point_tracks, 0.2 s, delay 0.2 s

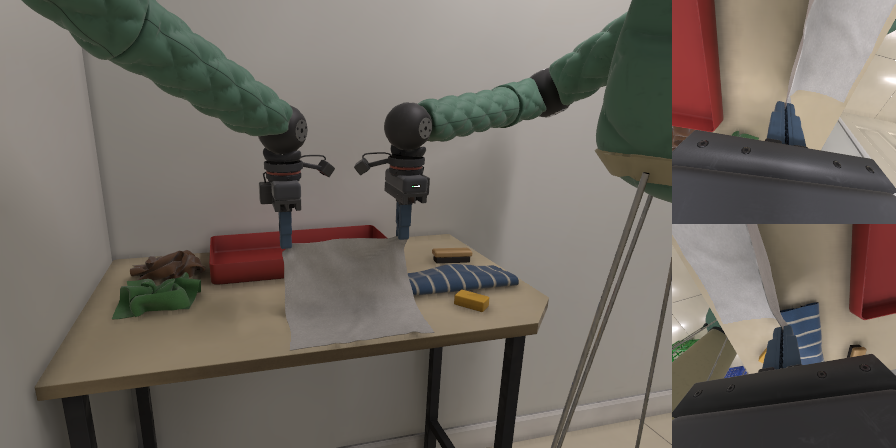R 133 17 939, -1 96 29, -22 -29 93, 2. L -95 32 889, 0 96 29, 22 29 -93, 2. Base. Camera 417, 0 -96 -28
0: (404.6, 172.2, 0.903)
1: (403.5, 233.2, 0.928)
2: (399.7, 229.9, 0.949)
10: (282.9, 177.6, 0.853)
11: (285.4, 241.9, 0.878)
12: (284.0, 238.2, 0.899)
base: (0.000, 0.000, 0.000)

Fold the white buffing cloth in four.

0: (412.0, 185.9, 0.858)
1: (409.0, 247.9, 0.893)
2: (405.2, 243.7, 0.911)
10: (282.8, 192.4, 0.808)
11: (285.1, 257.9, 0.843)
12: (283.8, 253.2, 0.861)
base: (0.000, 0.000, -0.001)
